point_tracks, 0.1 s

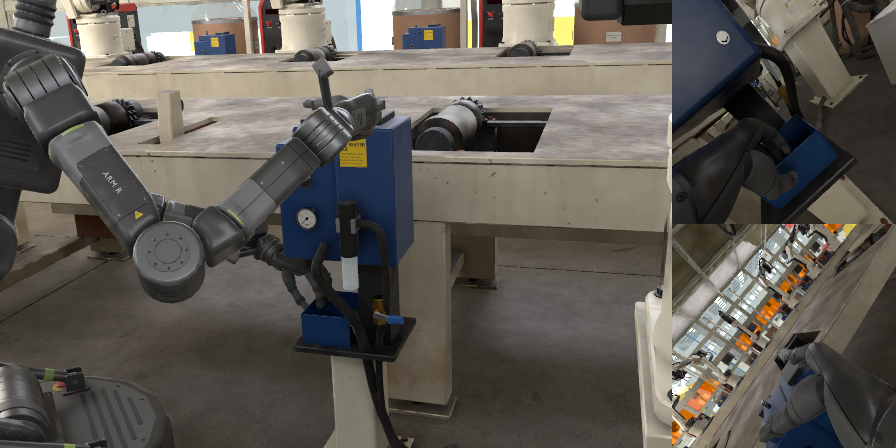R 7 -225 1368, -35 -30 89, 94 -18 31, 96, tips 15 -12 123, 21 106 124, 4 106 125, -13 107 122, -28 104 102. L -51 178 1694, 40 92 6, -75 29 60, 26, tips 16 -25 124, 21 -67 125, 4 -67 125, -12 -65 122, -28 -66 109. Camera 1059, -5 -95 -30
0: (364.3, 109.8, 1.261)
1: (308.7, 103.1, 1.350)
2: (368.5, 94.8, 1.385)
3: (0.015, -0.012, 0.123)
4: (0.021, 0.106, 0.124)
5: (0.004, 0.106, 0.125)
6: (-0.013, 0.107, 0.122)
7: (-0.028, 0.104, 0.102)
10: (290.8, 253.5, 1.687)
11: (304.6, 304.8, 1.708)
12: (319.7, 300.1, 1.680)
13: (0.016, -0.025, 0.124)
14: (0.021, -0.067, 0.125)
15: (0.004, -0.067, 0.125)
16: (-0.012, -0.065, 0.122)
17: (-0.028, -0.066, 0.109)

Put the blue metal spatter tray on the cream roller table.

0: (364.3, 109.8, 1.261)
1: (308.7, 103.2, 1.350)
2: (368.6, 94.9, 1.385)
10: (291.9, 257.1, 1.688)
11: (306.7, 307.9, 1.707)
12: (319.5, 304.2, 1.684)
13: (0.015, -0.029, 0.124)
14: (0.021, -0.063, 0.125)
15: (0.004, -0.063, 0.125)
16: (-0.012, -0.060, 0.122)
17: (-0.028, -0.061, 0.109)
